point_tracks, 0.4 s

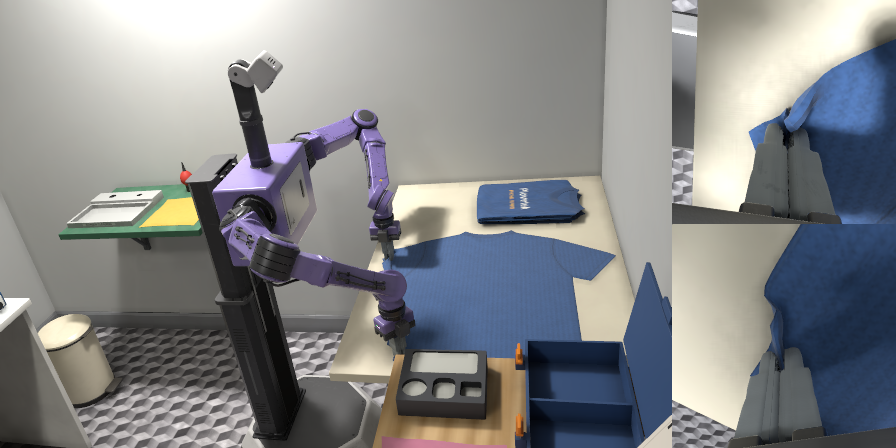R 166 336 1617, 18 88 45, 85 -37 38, 4. L 177 106 2055, 17 88 45, 95 -3 -30, 5. Base. Camera 1068, -17 -88 -45
0: (392.1, 313.8, 1.563)
1: (394.5, 352.9, 1.612)
2: (402.0, 348.8, 1.621)
10: (383.3, 223.3, 2.002)
11: (391.8, 254.8, 2.051)
12: (384.4, 255.0, 2.059)
base: (0.000, 0.000, 0.000)

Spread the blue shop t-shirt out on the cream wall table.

0: (393.9, 314.2, 1.565)
1: (395.9, 353.4, 1.614)
2: (403.8, 349.0, 1.624)
10: (385.2, 223.8, 2.001)
11: (393.8, 255.3, 2.051)
12: (386.0, 255.4, 2.059)
